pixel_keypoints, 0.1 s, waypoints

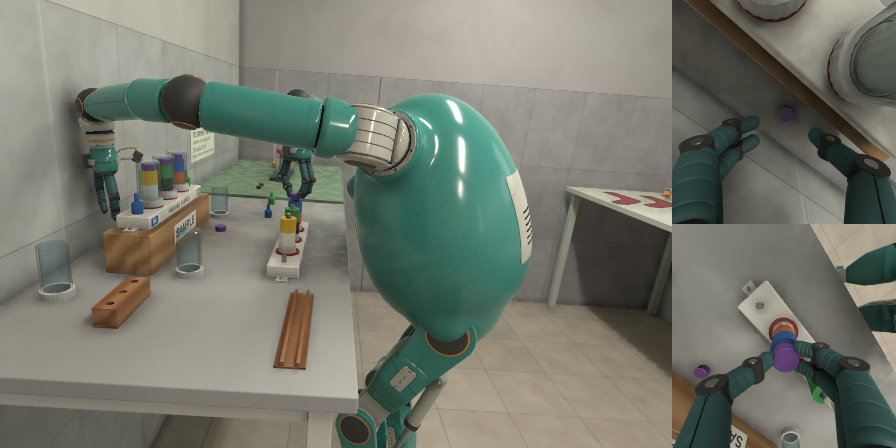R -111 -85 1166, -5 97 25, 81 19 -56, 19, tips 0 -18 144, 12 18 146, -12 19 146. L -521 -34 998, -1 95 32, 59 27 -76, 53, tips 0 36 146, 12 -35 147, -12 -35 147. Base. Camera 386, 7 -96 -28

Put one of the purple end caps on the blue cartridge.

R460388501455453498462455505t500524489i500481493m500479491 L269401501280484497274471503t500500500i500500500m500499500 B499500500
